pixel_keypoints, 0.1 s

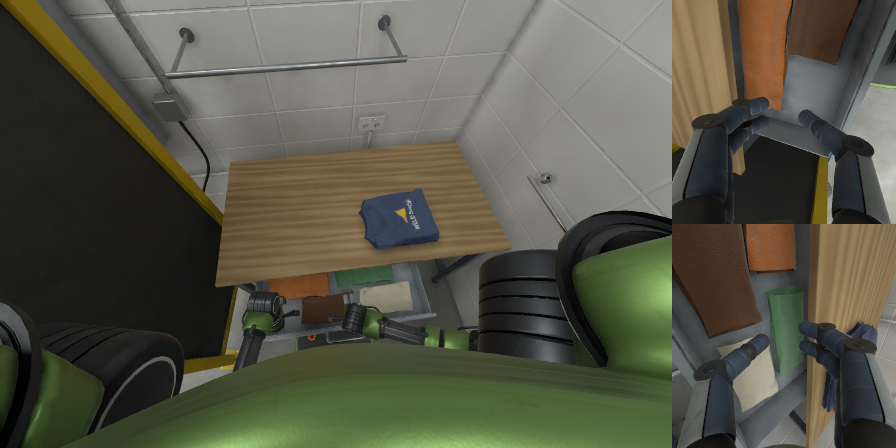R 49 307 907, -8 -21 97, -10 -97 -22, 32, tips 0 -25 145, 12 24 146, -12 24 146. L -211 335 874, -4 13 99, 12 98 -12, 32, tips 0 25 145, 12 -24 146, -12 -24 146. Base. Head -8 62. Camera 1806, 0 -47 -88

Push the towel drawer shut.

R515644492512623494510603488t500500500i500500500m500500500 L434644482442642484441617485t500500500i500500500m500500500 B500500500
